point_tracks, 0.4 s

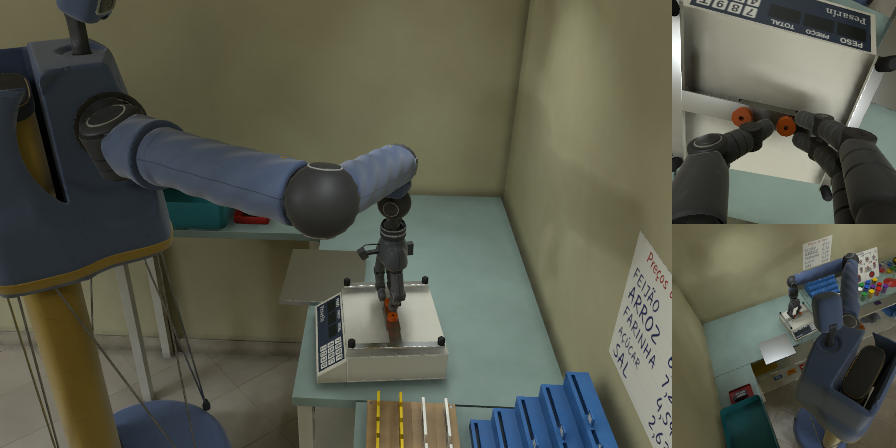R 134 181 1551, 1 87 49, -20 -48 86, 25, tips 0 -25 176, 15 23 178, -15 22 178. Base. Camera 1048, -1 -87 -49
0: (391.2, 255.5, 1.492)
1: (392.3, 302.2, 1.532)
2: (387.3, 291.7, 1.570)
3: (0.000, -0.025, 0.176)
4: (0.015, 0.023, 0.178)
5: (-0.015, 0.022, 0.178)
base: (0.000, 0.000, 0.000)

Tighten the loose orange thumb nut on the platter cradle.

0: (391.3, 256.0, 1.492)
1: (392.0, 302.2, 1.534)
2: (387.3, 292.6, 1.569)
3: (0.000, -0.022, 0.176)
4: (0.015, 0.019, 0.177)
5: (-0.015, 0.020, 0.178)
